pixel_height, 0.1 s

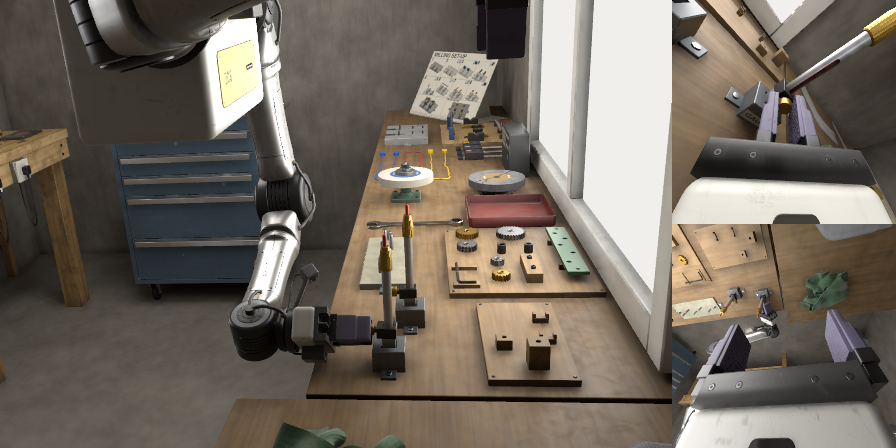R 178 67 771, 0 100 0, -10 0 -99, 94. L 10 496 921, 99 0 -13, -10 -66 -75, 16. Camera 555, -2 33 94, 100 7 0

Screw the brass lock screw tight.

R498042488 L363329059550500494493
